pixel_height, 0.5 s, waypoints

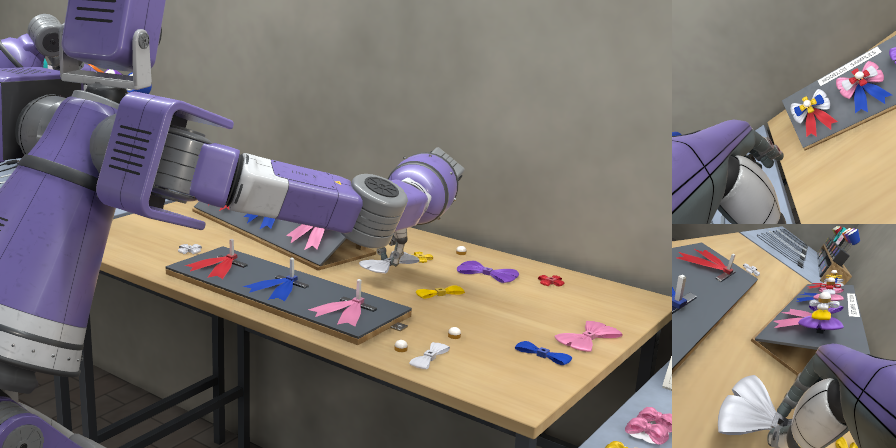R 124 644 1725, 1 100 0, -67 1 74, 4, tips 15 34 125, 15 62 126, 6 43 73, -10 40 64. L -485 440 1932, 0 100 0, -62 0 -79, 96, tips 15 12 123, 21 -106 124, 4 -106 125, -13 -107 122. Base. Camera 690, 1 32 95, 100 -3 0

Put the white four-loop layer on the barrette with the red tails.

R326237079500567500497t500502500i500498500m500500500r500500501 L100124249
